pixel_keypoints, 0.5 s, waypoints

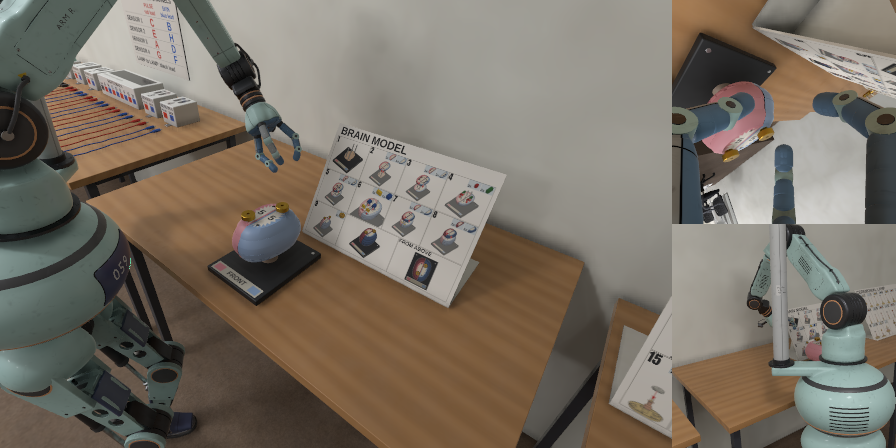R -133 -158 917, 45 89 2, 72 -35 -59, 55, tips 0 -36 146, 31 18 146, -31 18 147. Base. Camera 598, 4 -81 -58

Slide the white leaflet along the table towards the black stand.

R435373595451429524474397576i500500500m499501500 B500500500
